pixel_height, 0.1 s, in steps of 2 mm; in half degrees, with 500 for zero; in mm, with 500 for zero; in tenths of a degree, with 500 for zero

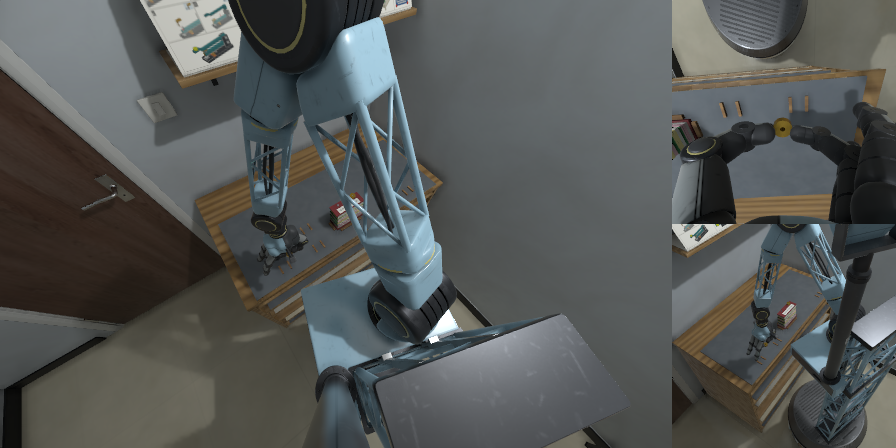R -178 782 327, 0 100 0, -89 0 -46, 17, tips 0 -23 158, 30 98 175, 0 18 160, -30 102 174. Base. Camera 1736, 0 86 50, 100 0 0

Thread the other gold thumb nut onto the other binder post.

R291246485500481500485t500504498i500497501m500494497r500506496 B500500500
